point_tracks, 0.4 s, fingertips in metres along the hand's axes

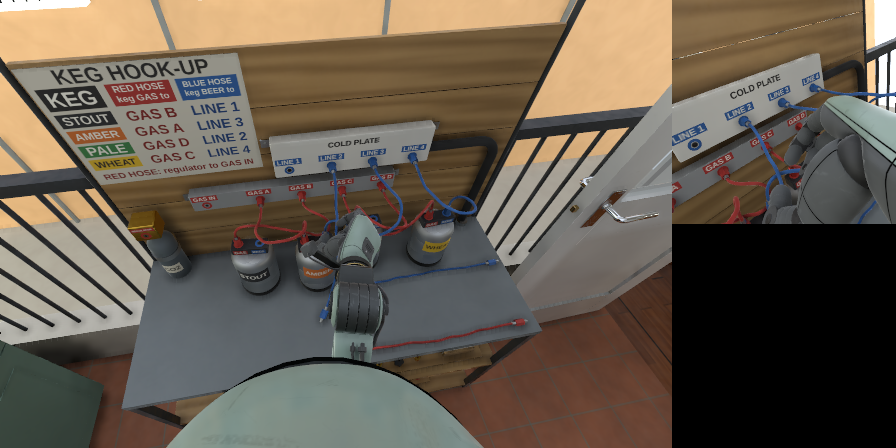R -11 16 711, -50 -7 86, 69 -63 35, 14, tips 22 33 129, 23 80 130, 8 53 89, -14 49 80. Base. Camera 953, 0 -63 -78
0: (361.2, 235.5, 0.608)
1: (324.7, 235.1, 0.705)
2: (335.5, 225.2, 0.717)
3 thumb: (0.022, 0.033, 0.129)
4 index: (0.023, 0.080, 0.130)
5 middle: (0.008, 0.053, 0.089)
6 ring: (-0.014, 0.049, 0.080)
base: (0.000, 0.000, 0.000)

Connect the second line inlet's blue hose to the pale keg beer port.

0: (369.8, 235.8, 0.622)
1: (328.9, 250.2, 0.706)
2: (336.3, 238.9, 0.724)
6 ring: (-0.014, 0.048, 0.080)
